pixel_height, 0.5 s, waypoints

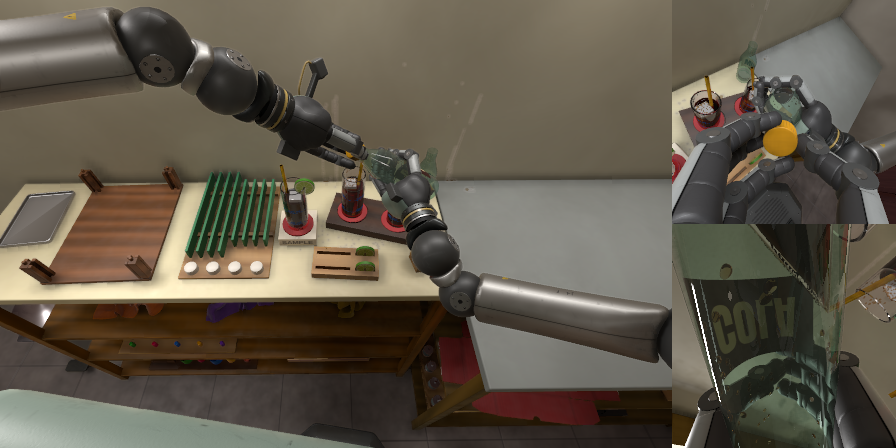R 109 442 517, -24 -6 97, -64 76 -11, 0, tips 0 -7 141, 23 -1 142, 0 5 145, -23 -1 141. L 29 362 439, 71 66 24, 59 -38 -71, 25, tips 0 18 145, 23 -11 145, 0 -24 146, -23 5 141. Base. Head 8 52. Camera 723, 0 79 61, 100 0 0

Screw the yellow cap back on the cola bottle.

R388156282499500500500t500522487i500492497m500485493r500493497 L354151360500500500485t500470484i500514494m500525491r500505497 B500500500 E501500
